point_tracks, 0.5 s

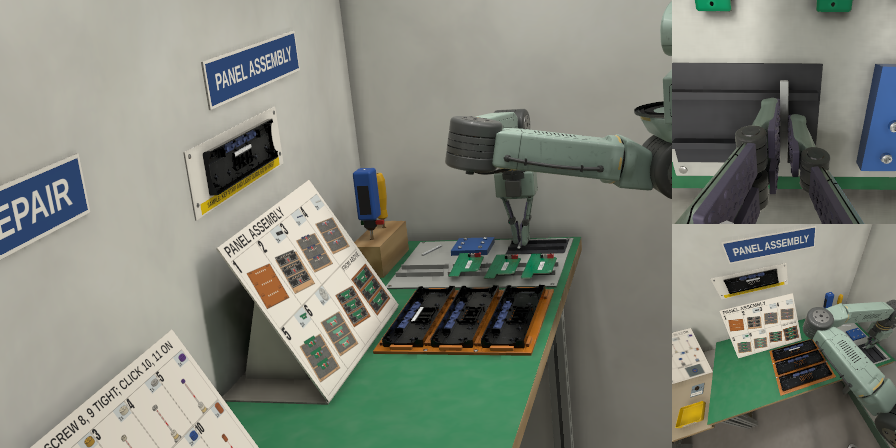R 404 25 2226, 13 96 26, -94 4 34, 6. Base. Camera 694, -13 -96 -27
0: (515.0, 181.4, 2.194)
1: (525.6, 234.2, 2.221)
2: (513.8, 234.6, 2.230)
base: (0.000, 0.000, 0.000)

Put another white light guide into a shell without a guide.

0: (512.8, 172.3, 2.180)
1: (522.6, 225.6, 2.208)
2: (512.3, 226.0, 2.215)
